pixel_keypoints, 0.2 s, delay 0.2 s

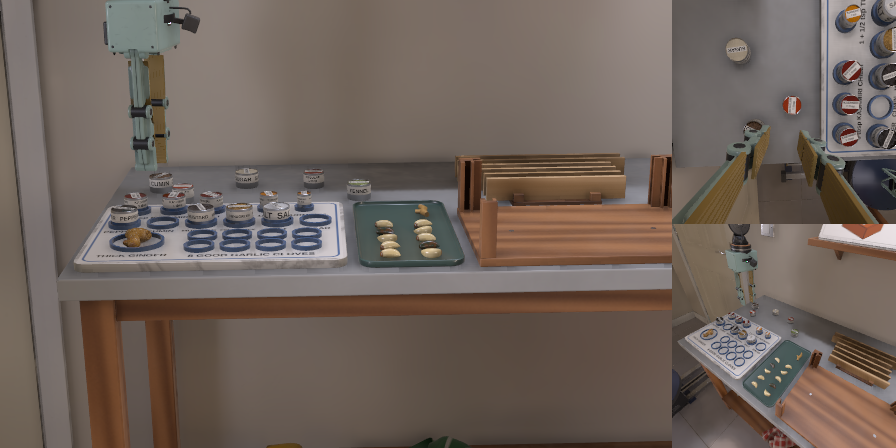R -294 -115 1740, 1 96 27, -15 27 -95, 46. Camera 472, -1 -96 -29

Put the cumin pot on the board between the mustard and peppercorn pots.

R319284530329386530317400531
